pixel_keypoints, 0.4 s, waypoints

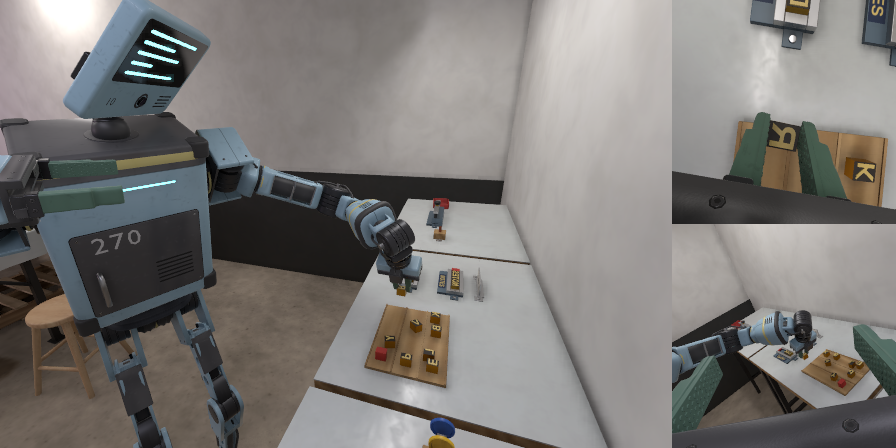R -297 -58 418, 82 -16 55, 56 40 -73, 110. L 188 175 912, 22 68 69, 91 12 -41, 24. Base. Camera 578, -3 -93 -36

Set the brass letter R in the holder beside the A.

R146446501272413501277458501 L573517658579553650569552642
